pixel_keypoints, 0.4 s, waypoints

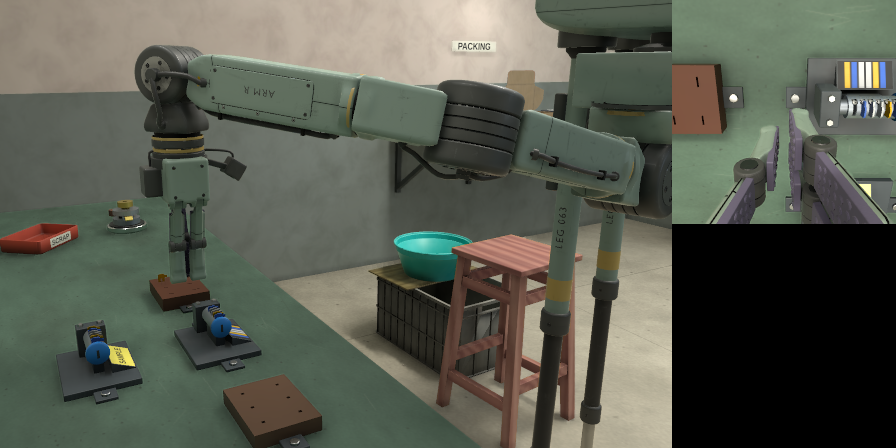R -198 56 790, -1 97 26, 47 23 -85, 7. Camera 1158, 0 -97 -25

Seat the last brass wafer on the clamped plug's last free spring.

R319421614323536610327545609
